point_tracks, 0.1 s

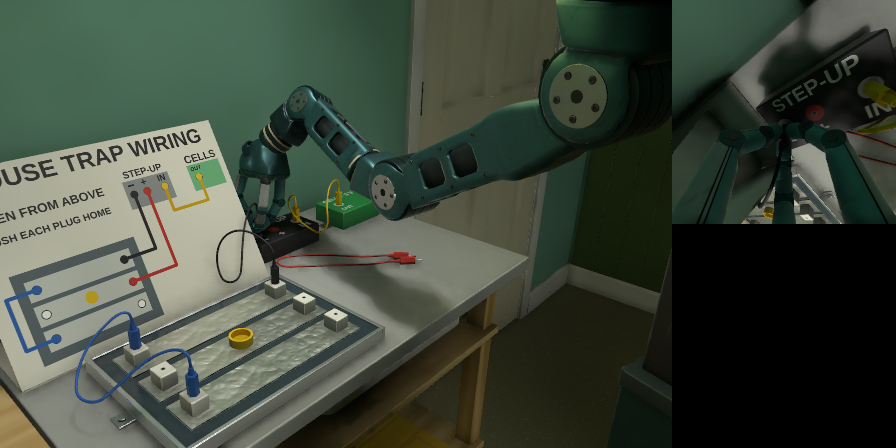R -150 -1 1119, -16 95 27, 94 23 -25, 6, tips 0 -11 151, 10 6 151, -10 6 151. Camera 510, 0 -92 -40
0: (264.2, 160.6, 1.087)
1: (249.7, 220.9, 1.122)
2: (262.3, 224.0, 1.116)
3: (0.000, -0.011, 0.151)
4: (0.010, 0.006, 0.151)
5: (-0.010, 0.006, 0.151)

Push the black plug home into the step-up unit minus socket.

0: (264.5, 168.8, 1.093)
1: (246.8, 227.8, 1.129)
2: (267.2, 232.8, 1.118)
3: (0.000, 0.014, 0.135)
4: (-0.019, -0.012, 0.126)
5: (0.020, -0.012, 0.126)
